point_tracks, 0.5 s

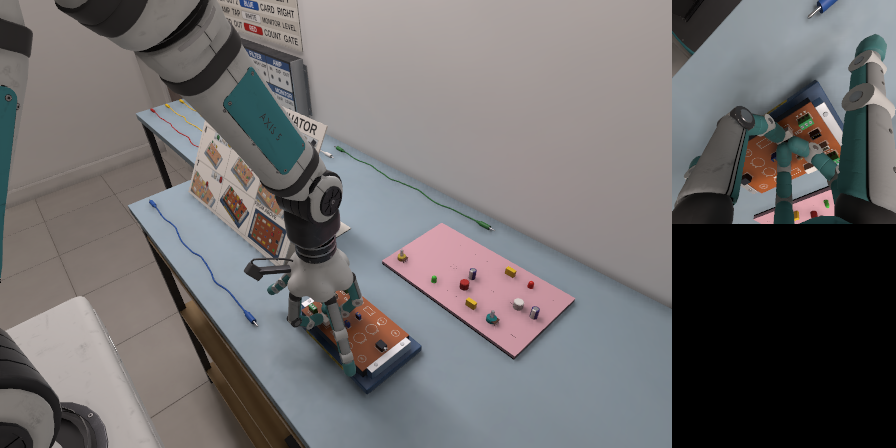R -19 156 719, 6 79 61, 78 -42 46, 8, tips 0 -12 133, 107 -35 135, 7 10 133, -7 10 133, -106 -34 134. Base. Camera 1403, -7 -79 -61
0: (317.2, 264.2, 0.646)
1: (316.8, 321.4, 0.712)
2: (330.3, 312.5, 0.725)
3: (0.000, -0.012, 0.133)
4: (0.107, -0.035, 0.135)
5: (0.007, 0.010, 0.133)
6: (-0.007, 0.010, 0.133)
7: (-0.106, -0.034, 0.134)
base: (0.000, 0.000, 0.000)

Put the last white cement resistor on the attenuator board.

0: (317.7, 264.8, 0.647)
1: (317.8, 321.4, 0.714)
2: (330.2, 313.3, 0.726)
3: (0.000, -0.011, 0.132)
4: (0.108, -0.034, 0.134)
5: (0.006, 0.010, 0.133)
6: (-0.006, 0.009, 0.132)
